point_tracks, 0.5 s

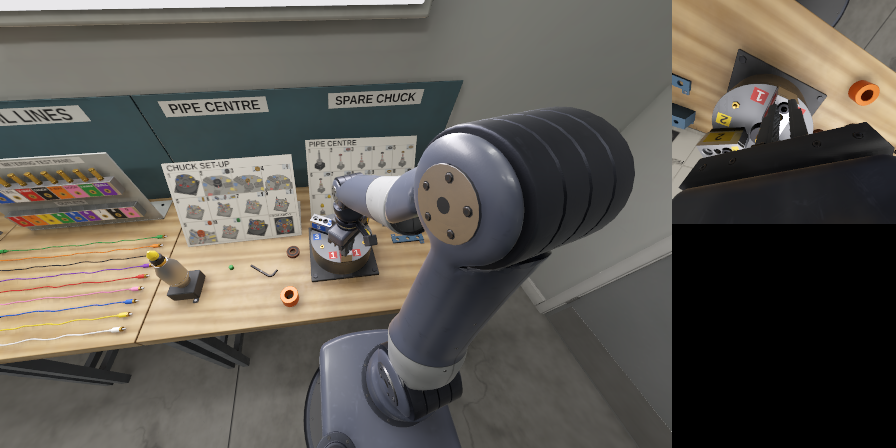R 31 73 654, 0 65 76, -63 59 -51, 15. Base. Head -5 50. Camera 699, 0 -64 -77
0: (347.6, 221.1, 0.563)
1: (349.2, 244.2, 0.663)
2: (341.9, 252.0, 0.645)
base: (0.000, 0.000, 0.000)
head: (-0.088, 0.874)

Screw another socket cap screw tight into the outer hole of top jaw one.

0: (347.2, 220.9, 0.564)
1: (348.3, 246.1, 0.659)
2: (342.7, 249.3, 0.652)
